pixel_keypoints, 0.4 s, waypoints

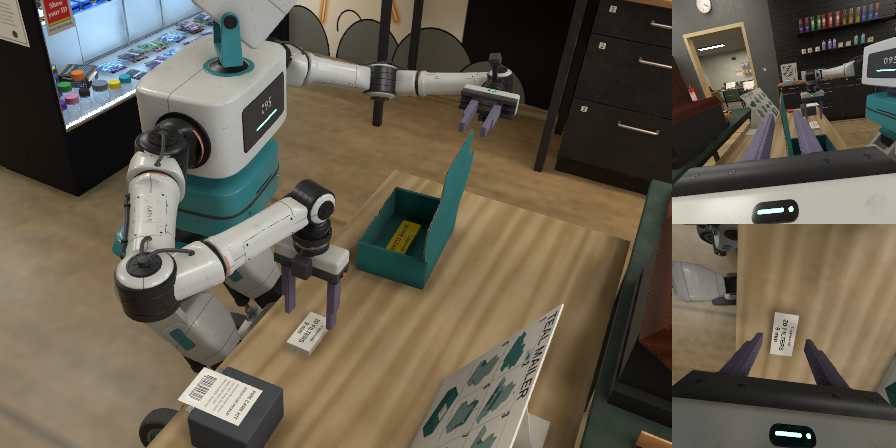R -49 170 1239, -3 80 60, 88 30 -35, 78. L 300 -210 1418, -41 53 -74, -91 -27 31, 36. Base. Camera 939, 4 -80 -60

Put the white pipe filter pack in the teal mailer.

R473589523452644521495671522 L649322500 B500500500
